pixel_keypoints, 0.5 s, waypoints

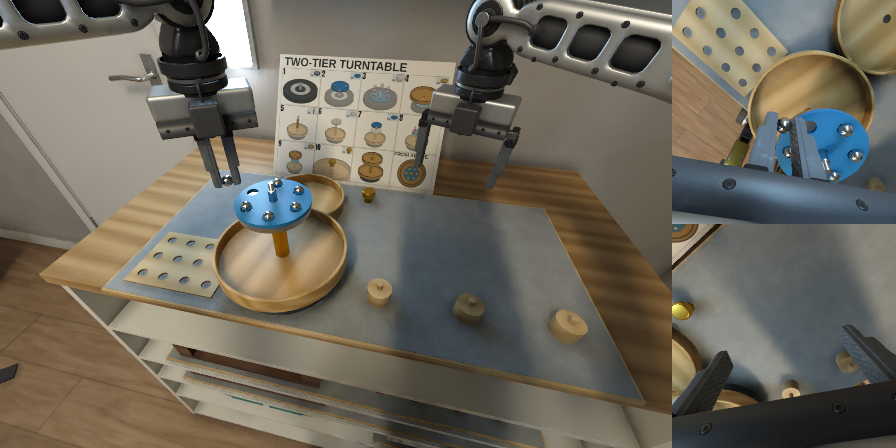R 197 -92 484, 0 75 66, 84 36 -41, 110. L -158 -69 414, 0 75 66, 94 -22 26, 15. Base. Camera 423, 0 -75 -66

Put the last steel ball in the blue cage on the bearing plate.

R639305501 L395315540424437531404443534 B500500500
